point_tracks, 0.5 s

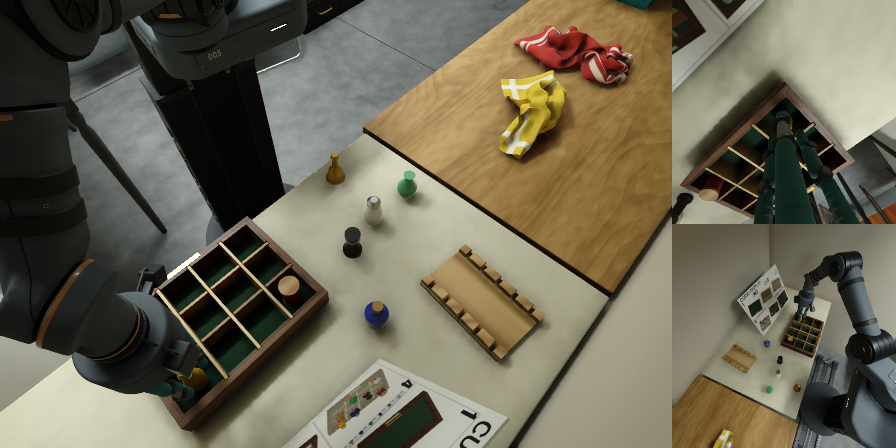R -224 224 578, 3 54 84, -71 60 -36, 36. Base. Camera 672, -3 -54 -84
0: (149.9, 352.4, 0.477)
1: (200.3, 359.4, 0.588)
2: (168.3, 387.4, 0.568)
base: (0.000, 0.000, 0.000)

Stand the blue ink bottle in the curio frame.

0: (144.5, 346.8, 0.460)
1: (197.7, 354.9, 0.571)
2: (164.1, 384.0, 0.550)
